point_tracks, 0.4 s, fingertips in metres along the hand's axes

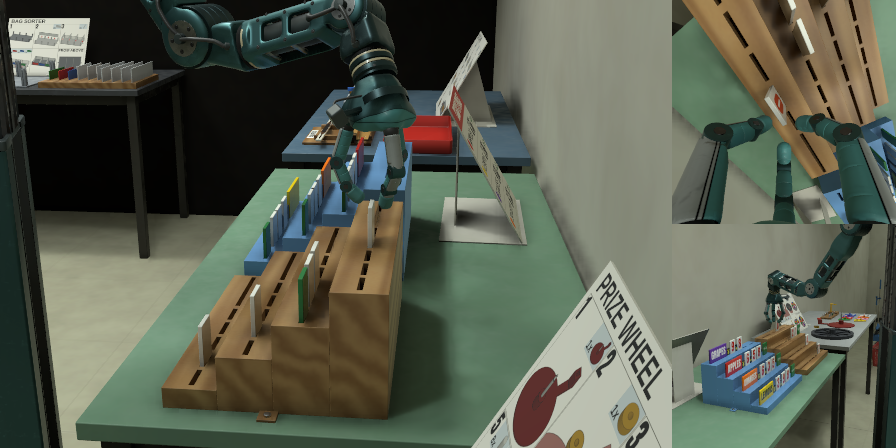R 56 -42 1145, 1 95 31, -39 -28 87, 33, tips 0 -25 153, 22 12 152, -21 12 152. Base. Camera 519, -1 -95 -30
0: (376.9, 104.5, 1.107)
1: (384.7, 196.9, 1.121)
2: (367.7, 187.2, 1.168)
3 thumb: (0.000, -0.025, 0.153)
4 index: (0.022, 0.012, 0.152)
5 middle: (-0.021, 0.012, 0.152)
base: (0.000, 0.000, 0.000)

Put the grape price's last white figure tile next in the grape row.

0: (373.8, 119.1, 1.087)
1: (382.0, 213.1, 1.100)
2: (365.0, 202.8, 1.146)
4 index: (0.021, 0.012, 0.152)
5 middle: (-0.021, 0.013, 0.152)
